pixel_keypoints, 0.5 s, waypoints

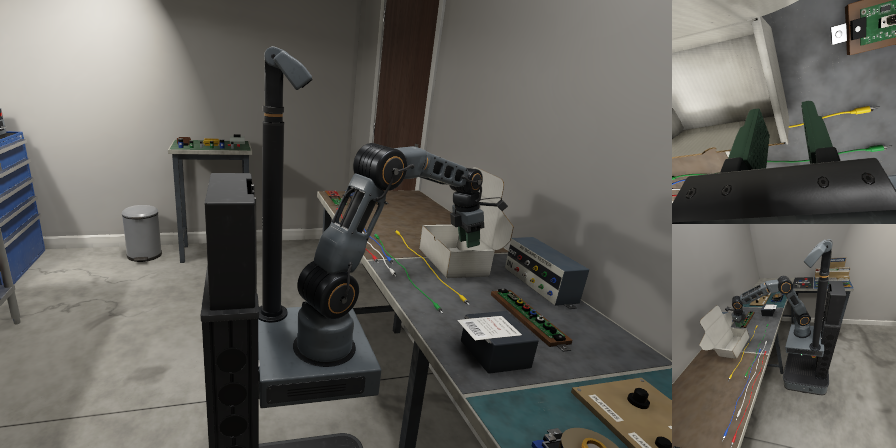R 400 46 1285, 17 91 38, 19 35 -92, 36. Base. Camera 598, 6 -94 -35

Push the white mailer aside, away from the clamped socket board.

R629466513627515512636526513 B500500500
